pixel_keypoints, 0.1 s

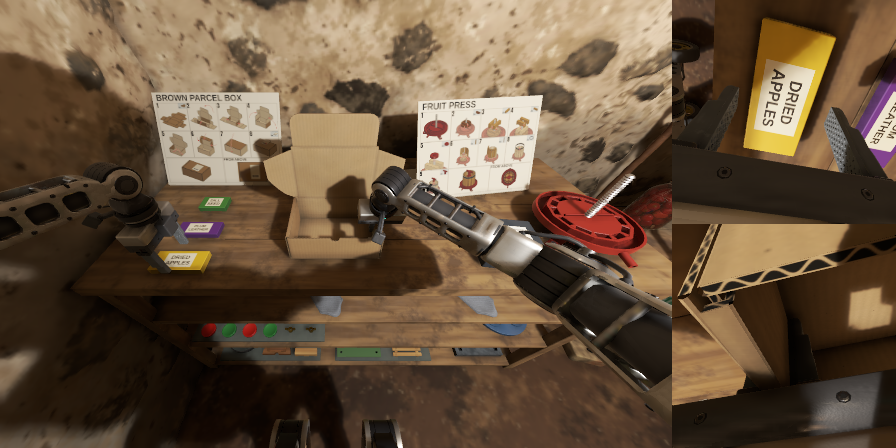R 110 9 638, 0 41 91, -100 0 0, 9. L -397 72 548, 0 71 70, 0 -70 71, 78. Base. Head 0 45. Camera 1281, 0 -71 -71

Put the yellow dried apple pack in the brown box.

R545474506540505504533505504 L315500531 B500500500
